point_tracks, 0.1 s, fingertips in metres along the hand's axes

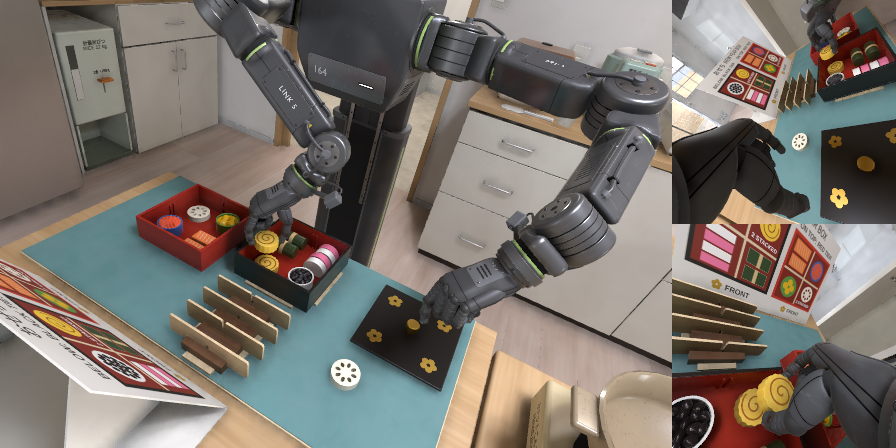R -128 28 722, -17 79 59, -95 3 -31, 26, tips 13 12 104, 13 66 105, 5 36 58, -8 34 52, -18 34 47. L 161 134 565, -17 79 59, 97 4 23, 37, tips 12 -5 105, 13 -73 106, 5 -36 62, -8 -34 55, -18 -33 50. Base. Camera 1281, 17 -79 -59
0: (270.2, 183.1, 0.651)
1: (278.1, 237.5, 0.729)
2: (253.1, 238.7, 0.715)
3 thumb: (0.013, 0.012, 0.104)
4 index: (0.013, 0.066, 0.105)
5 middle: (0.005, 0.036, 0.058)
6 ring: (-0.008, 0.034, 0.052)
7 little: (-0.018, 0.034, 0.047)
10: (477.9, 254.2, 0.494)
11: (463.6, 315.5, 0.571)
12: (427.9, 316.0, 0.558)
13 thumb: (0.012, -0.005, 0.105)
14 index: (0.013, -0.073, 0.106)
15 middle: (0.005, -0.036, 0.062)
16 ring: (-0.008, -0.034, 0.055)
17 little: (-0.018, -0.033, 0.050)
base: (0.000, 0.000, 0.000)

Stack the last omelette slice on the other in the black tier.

0: (271.3, 183.8, 0.651)
1: (275.3, 238.6, 0.727)
2: (258.4, 239.4, 0.717)
3 thumb: (0.013, 0.016, 0.104)
4 index: (0.013, 0.062, 0.105)
6 ring: (-0.008, 0.034, 0.051)
7 little: (-0.018, 0.034, 0.046)
10: (477.2, 253.8, 0.494)
11: (463.0, 315.1, 0.571)
12: (427.4, 315.6, 0.558)
14 index: (0.012, -0.072, 0.106)
17 little: (-0.018, -0.033, 0.049)
